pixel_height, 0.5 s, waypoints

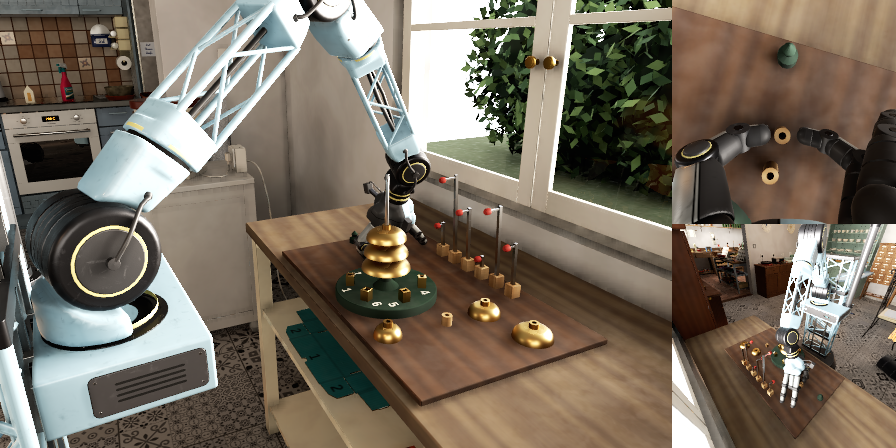R 100 505 1220, -19 91 37, 82 -6 57, 32, tips 0 -29 158, 30 123 159, 0 26 160, -30 124 157. Base. Camera 529, -1 33 94, 100 2 0

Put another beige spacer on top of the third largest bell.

R378249022500500500488t500506500i500502498m500493500r500500500 B500500500
